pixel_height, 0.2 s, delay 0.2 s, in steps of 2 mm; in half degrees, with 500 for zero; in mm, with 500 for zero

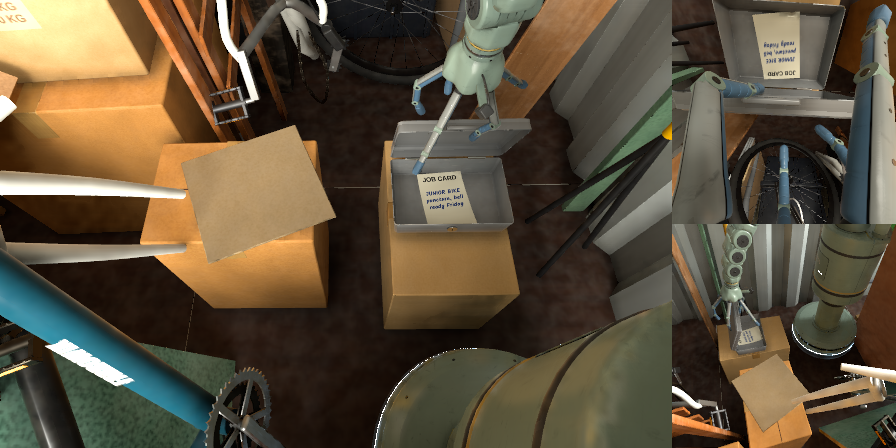R 198 636 546, 0 98 17, -63 -14 77, 102, tips 0 -56 191, 137 -44 167, 34 47 191, -34 47 191, -137 -44 167. Camera 1162, -4 89 45, 100 4 0

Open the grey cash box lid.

R447094260507499500501t500499500i502499498m500500500r500500500l498499498
